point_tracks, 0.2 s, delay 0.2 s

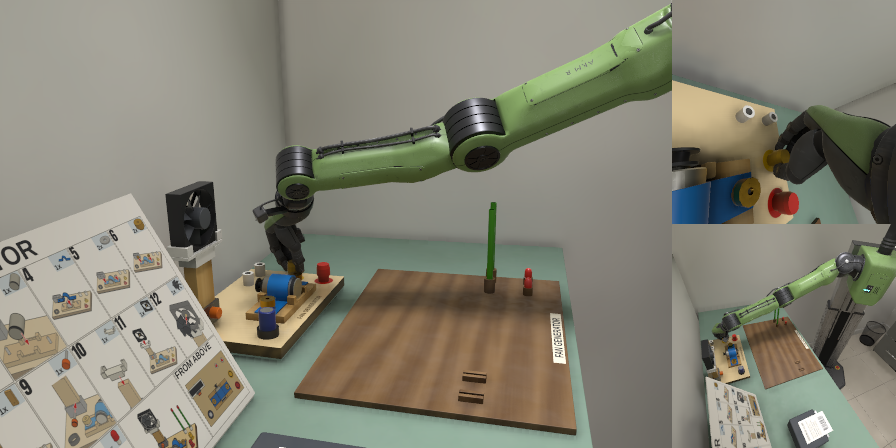R -78 74 1156, 27 88 40, -53 -21 82, 17, tips 14 30 124, 24 62 126, 6 62 125, -10 40 61. Base. Camera 428, -3 -96 -27
0: (272.7, 205.2, 1.108)
1: (297.6, 265.5, 1.141)
2: (288.0, 260.2, 1.171)
3: (0.014, 0.030, 0.124)
4: (0.024, 0.062, 0.126)
5: (0.006, 0.062, 0.125)
6: (-0.010, 0.040, 0.061)
base: (0.000, 0.000, 0.000)

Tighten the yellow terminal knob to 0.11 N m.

0: (287.9, 199.3, 1.123)
1: (293.6, 264.4, 1.145)
2: (293.6, 260.5, 1.166)
3: (0.017, 0.049, 0.118)
4: (0.023, 0.053, 0.123)
5: (0.006, 0.054, 0.122)
6: (-0.010, 0.041, 0.058)
